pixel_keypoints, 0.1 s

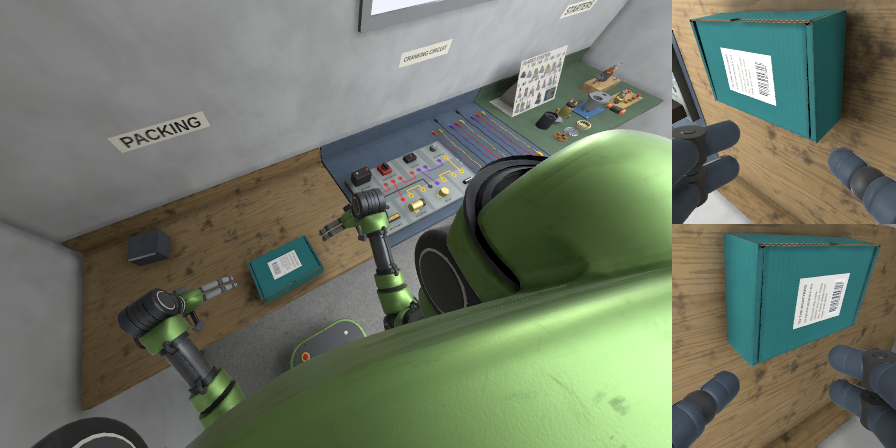R -21 33 802, -67 46 58, -56 19 -80, 53, tips 0 -36 146, 12 34 147, -12 34 147. L -352 199 706, 44 -10 89, -76 49 43, 52, tips 0 35 146, 12 -34 147, -12 -34 147. Base. Camera 919, 0 -50 -87

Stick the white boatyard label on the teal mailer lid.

done
